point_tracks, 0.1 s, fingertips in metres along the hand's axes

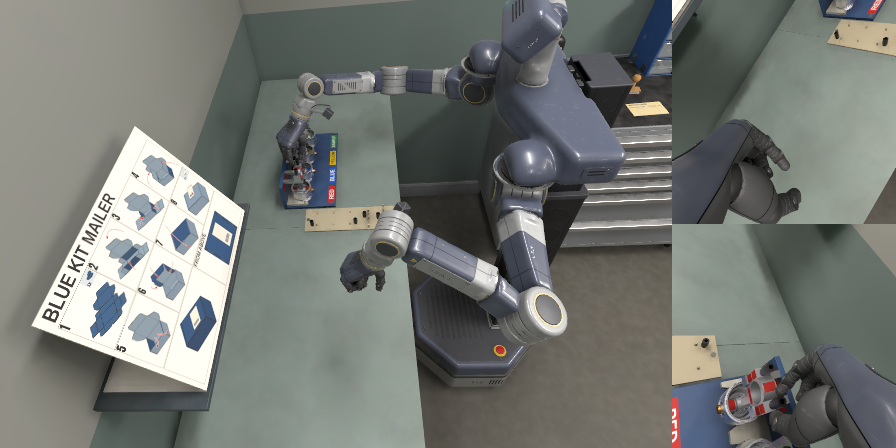R -127 -210 1384, 9 63 77, -71 59 -40, 8, tips 13 30 124, 18 63 126, 7 45 72, -9 41 65, -21 40 57. L 78 137 963, 32 69 65, 84 11 -53, 12, tips 15 -27 124, 15 -65 125, 7 -43 74, -10 -40 66, -22 -39 60. Base. Camera 1074, -9 -63 -77
0: (289.5, 129.0, 1.292)
1: (299.2, 156.2, 1.390)
2: (292.8, 160.8, 1.378)
3 thumb: (0.013, 0.030, 0.124)
4 index: (0.018, 0.063, 0.126)
5 middle: (0.007, 0.045, 0.072)
6 ring: (-0.009, 0.041, 0.065)
7 little: (-0.021, 0.040, 0.057)
10: (353.9, 249.5, 0.885)
11: (375.9, 284.9, 0.954)
12: (363.4, 282.3, 0.971)
13 thumb: (0.015, -0.027, 0.124)
14 index: (0.015, -0.065, 0.125)
15 middle: (0.007, -0.043, 0.074)
16 ring: (-0.010, -0.040, 0.066)
17 little: (-0.022, -0.039, 0.060)
base: (0.000, 0.000, 0.000)

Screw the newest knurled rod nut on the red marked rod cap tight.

0: (289.4, 129.0, 1.292)
1: (298.2, 156.8, 1.388)
2: (293.5, 160.2, 1.380)
3 thumb: (0.003, 0.036, 0.124)
4 index: (0.028, 0.057, 0.126)
5 middle: (0.007, 0.045, 0.071)
10: (353.7, 249.5, 0.885)
11: (375.6, 284.9, 0.955)
12: (363.3, 282.4, 0.971)
14 index: (0.015, -0.066, 0.125)
15 middle: (0.006, -0.043, 0.074)
17 little: (-0.021, -0.039, 0.060)
